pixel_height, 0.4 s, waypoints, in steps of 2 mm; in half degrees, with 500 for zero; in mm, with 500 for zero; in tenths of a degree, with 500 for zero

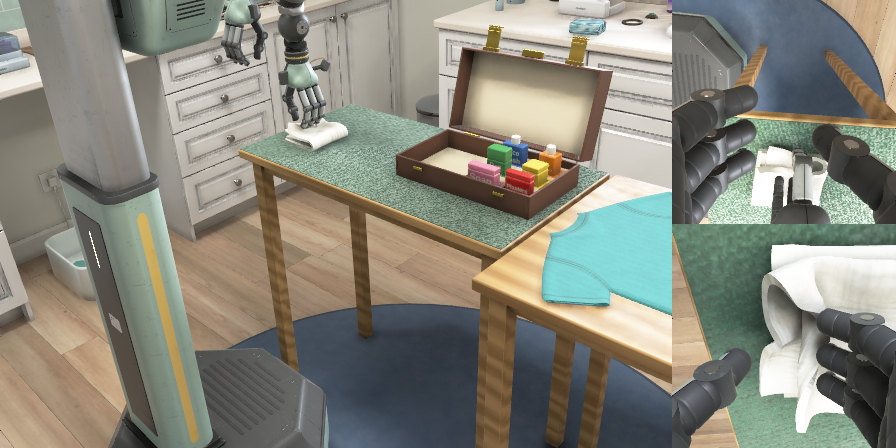R -132 615 1674, -1 100 0, 68 0 -73, 40, tips 0 -30 145, 23 28 147, 0 28 147, -23 28 147. L -262 471 1765, -1 100 0, 71 1 70, 35, tips 0 27 145, 23 -25 147, 0 -25 147, -23 -25 146. Base. Camera 1462, -4 49 87, 100 8 0

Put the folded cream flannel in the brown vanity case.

R296101442500500500501t500499500i500500500m500500500r500500500 L248055495t500501500i500500500m500500500r500499500 B500500500
